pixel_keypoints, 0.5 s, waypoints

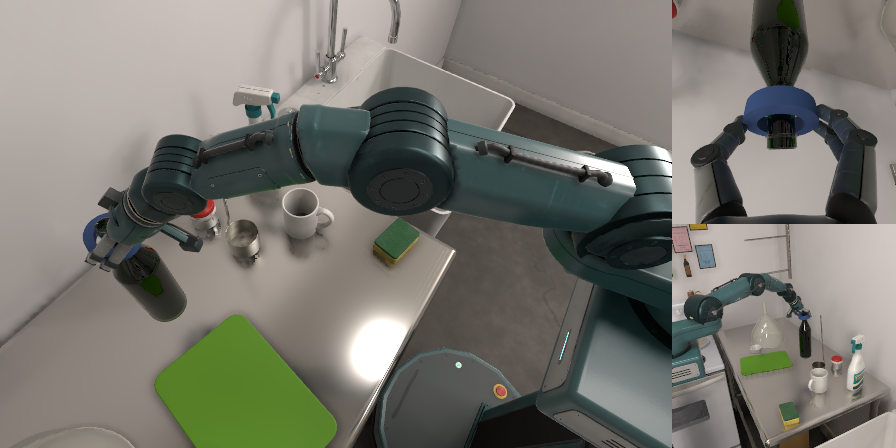R -321 17 562, -69 30 66, -16 82 -55, 65, tips 0 -43 122, 10 37 123, -10 36 123. Camera 1662, 6 -54 -84

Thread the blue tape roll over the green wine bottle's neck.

R315488533294497520273557537t500520498i500484498m500483498
